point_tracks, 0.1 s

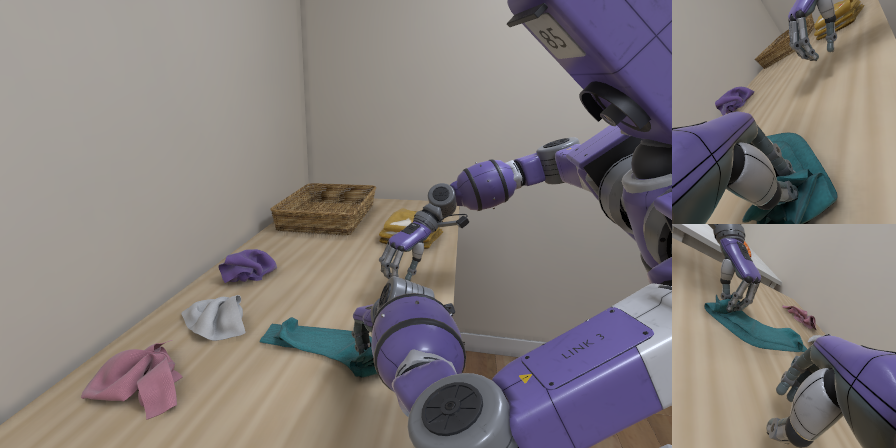R 162 131 1100, -15 97 19, -83 -2 -55, 28, tips 15 25 124, 21 68 125, 4 69 125, -12 69 122. L 77 248 867, -4 89 45, 36 43 -83, 1, tips 15 -36 125, 22 -52 126, 4 -52 126, -12 -47 122. Base. Camera 1333, -3 -95 -30
0: (409.4, 229.1, 1.077)
1: (407.8, 275.7, 1.113)
2: (393.1, 276.6, 1.087)
3: (0.015, 0.025, 0.124)
4: (0.021, 0.068, 0.125)
5: (0.004, 0.069, 0.125)
6: (-0.012, 0.069, 0.122)
10: (379.8, 300.3, 0.813)
11: (377.1, 354.0, 0.859)
12: (372.5, 346.9, 0.876)
13: (0.015, -0.036, 0.125)
14: (0.022, -0.052, 0.126)
15: (0.004, -0.052, 0.126)
16: (-0.012, -0.047, 0.122)
base: (0.000, 0.000, 0.000)

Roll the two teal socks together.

5: (0.004, 0.068, 0.125)
10: (379.8, 300.4, 0.813)
11: (377.0, 354.0, 0.859)
12: (372.6, 347.1, 0.876)
13: (0.014, -0.039, 0.124)
14: (0.021, -0.055, 0.127)
15: (0.004, -0.056, 0.126)
16: (-0.012, -0.051, 0.122)
